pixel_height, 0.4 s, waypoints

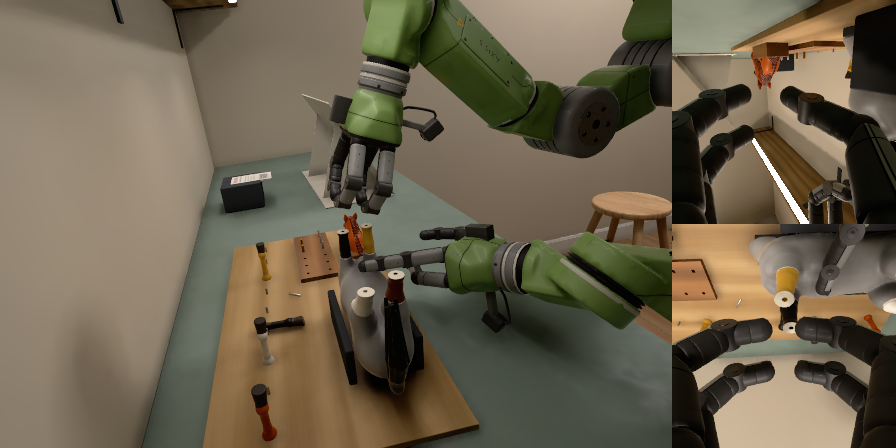R -4 182 490, -35 93 -7, 17 -1 -98, 15, tips 19 -15 130, 18 16 131, -18 15 131, -18 -15 131. L 85 279 526, -60 21 77, -80 -6 -60, 21, tips 18 4 145, 18 -33 147, -18 -33 146, -18 109 122. Base. Camera 359, -5 38 92, 99 12 0

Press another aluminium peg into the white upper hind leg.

R335198174500522500500t500500500i500500500m500500500r500500500 L415260066505500492501t500500500i500500500m500500500r500498502 B500500500
